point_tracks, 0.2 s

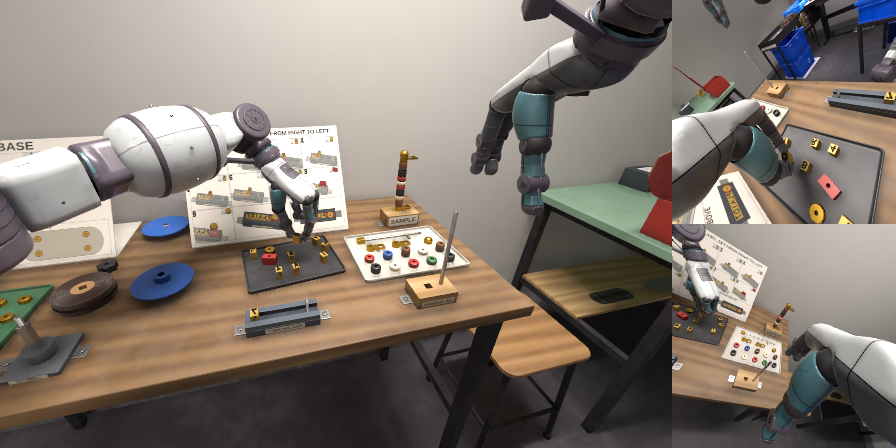R 231 -61 405, 0 88 48, 3 -48 88, 119, tips 21 -14 152, 30 130 154, 6 130 155. L -90 19 689, 0 87 49, -95 -16 28, 3, tips 22 -42 152, 24 -75 154, 9 -54 84. Camera 423, 0 -88 -48
0: (530.7, 81.7, 0.348)
1: (531.0, 199.0, 0.344)
2: (482.2, 163.2, 0.466)
3: (0.021, -0.014, 0.152)
4: (0.030, 0.130, 0.154)
5: (0.006, 0.130, 0.155)
10: (292.9, 183.1, 0.631)
11: (292.0, 230.5, 0.693)
12: (300.7, 232.1, 0.686)
13: (0.022, -0.042, 0.152)
14: (0.024, -0.075, 0.154)
15: (0.009, -0.054, 0.084)

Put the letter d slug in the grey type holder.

0: (530.3, 81.7, 0.348)
1: (530.7, 199.0, 0.344)
2: (481.9, 163.2, 0.466)
10: (283.8, 193.5, 0.578)
11: (285.0, 243.5, 0.641)
12: (291.9, 246.4, 0.631)
13: (0.023, -0.049, 0.150)
14: (0.025, -0.068, 0.152)
15: (0.009, -0.054, 0.081)
